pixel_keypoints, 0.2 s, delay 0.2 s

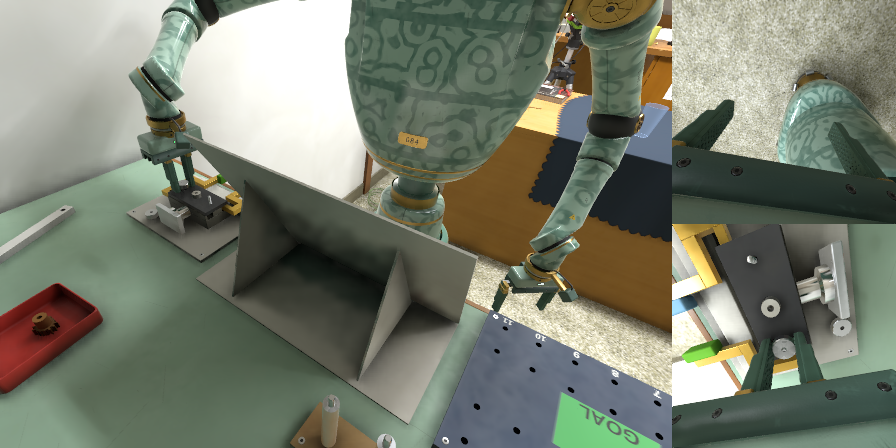R -333 -88 761, -5 79 61, -63 45 -63, 24. L 467 208 894, -5 79 61, -100 1 -9, 110. Base. Camera 1277, 4 -79 -61

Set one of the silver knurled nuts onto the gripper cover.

R334361501354428513340450489 B500500500
